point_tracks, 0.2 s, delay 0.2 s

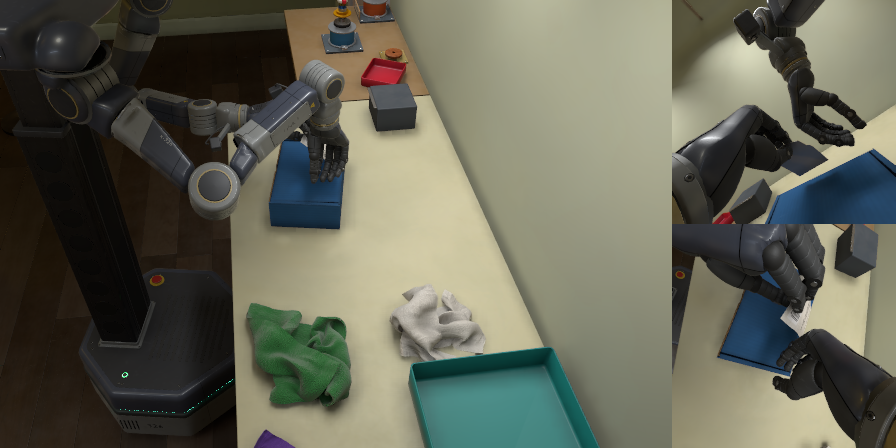R -43 -106 1397, -16 95 26, 28 -21 94, 15, tips 15 31 125, 21 61 126, 4 62 125, -13 63 122, -27 64 109. L -67 -201 1443, 81 45 36, -58 56 59, 0, tips 15 -41 123, 20 -52 125, 4 -53 124, -12 -54 121, -27 -51 110. Base. Camera 1034, 0 -72 -69
0: (323.9, 120.3, 1.366)
1: (313.0, 175.9, 1.381)
2: (317.9, 173.6, 1.414)
3: (0.015, 0.031, 0.125)
4: (0.021, 0.061, 0.126)
5: (0.004, 0.062, 0.125)
6: (-0.013, 0.063, 0.122)
7: (-0.027, 0.064, 0.109)
10: (259.8, 106.4, 1.400)
11: (302.8, 136.8, 1.449)
12: (307.7, 131.1, 1.437)
13: (0.015, -0.041, 0.123)
14: (0.020, -0.052, 0.125)
15: (0.004, -0.053, 0.124)
16: (-0.012, -0.054, 0.121)
17: (-0.027, -0.051, 0.110)
base: (0.000, 0.000, 0.000)

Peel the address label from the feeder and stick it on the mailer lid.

0: (326.0, 116.6, 1.388)
1: (315.3, 171.4, 1.403)
2: (320.0, 169.2, 1.436)
3: (0.015, 0.032, 0.125)
7: (-0.027, 0.065, 0.109)
10: (253.2, 120.5, 1.426)
11: (297.0, 148.5, 1.473)
12: (301.4, 142.8, 1.461)
13: (0.016, -0.047, 0.121)
14: (0.020, -0.047, 0.123)
15: (0.004, -0.052, 0.124)
16: (-0.012, -0.053, 0.121)
17: (-0.027, -0.052, 0.110)
